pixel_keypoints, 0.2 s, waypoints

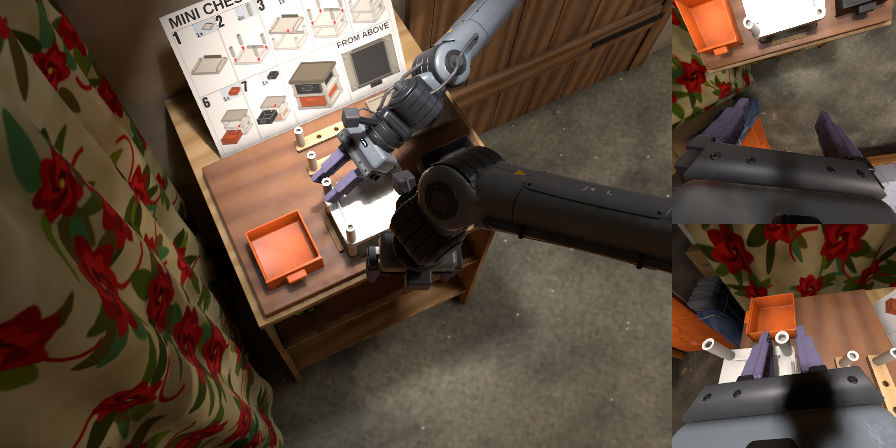R -16 -65 1129, -69 62 37, -49 -78 38, 34. L 104 67 941, 0 30 95, 100 -1 1, 94. Base. Camera 1887, -7 -41 -91

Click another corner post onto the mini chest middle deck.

R545344465501433466486397467 L581535500 B500500500
